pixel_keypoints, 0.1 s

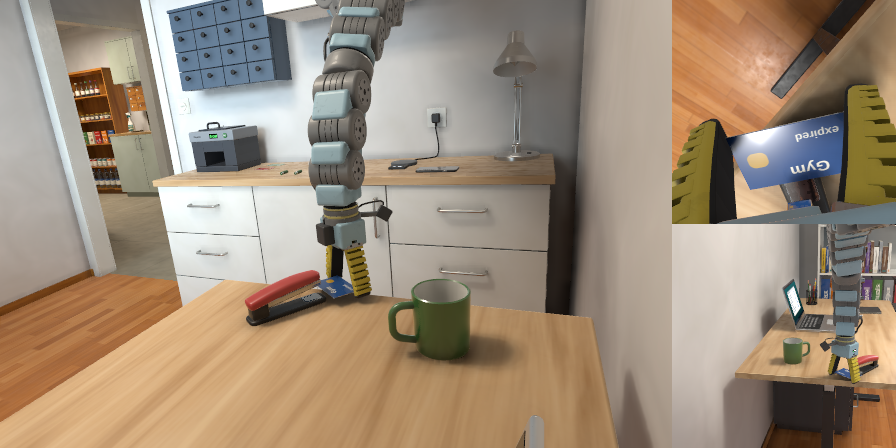R 23 117 838, 10 95 28, 48 20 -85, 79. Camera 357, -9 -96 -28

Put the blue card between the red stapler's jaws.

R491506486488584486512609490
